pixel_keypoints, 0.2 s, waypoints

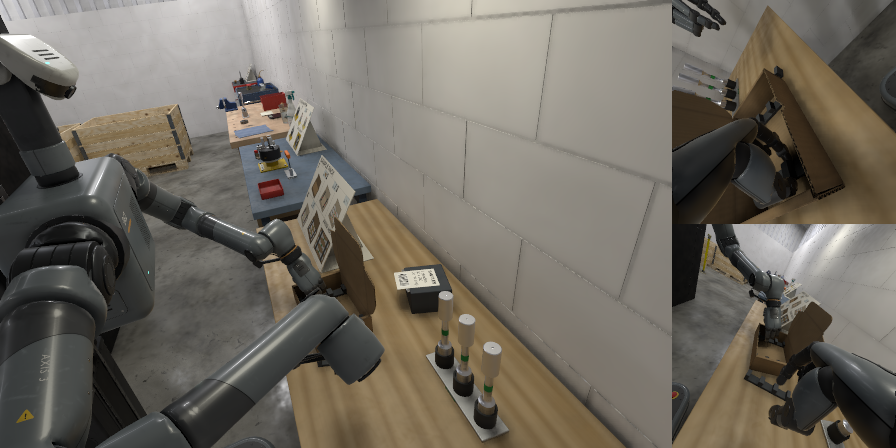R 7 260 717, -1 77 63, 3 -63 77, 16, tips 17 24 123, 25 69 125, 6 44 75, -13 40 67. L -62 211 1085, 32 62 72, -56 -50 67, 9, tips 17 -29 123, 25 -65 125, 6 -44 66, -13 -43 59. Base. Camera 1548, -13 -87 -48

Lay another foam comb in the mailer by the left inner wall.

R504641500t500500500i500499500m500500500r500500500 L463577503477603500480610506t501495499i499505499m500500500r500500500 B500500500
